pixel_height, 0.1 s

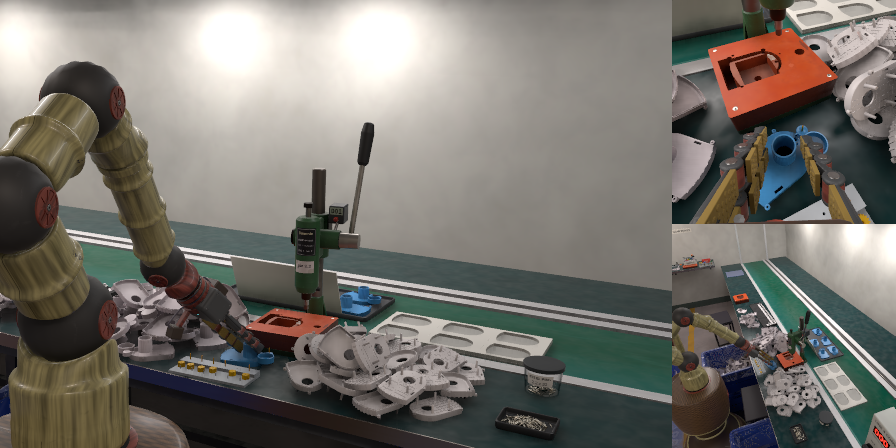R -164 552 1495, 50 70 50, 72 -1 -70, 38. Base. Camera 596, 1 20 98, 100 -3 0

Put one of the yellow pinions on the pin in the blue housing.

R242335061498501500479 B500500500
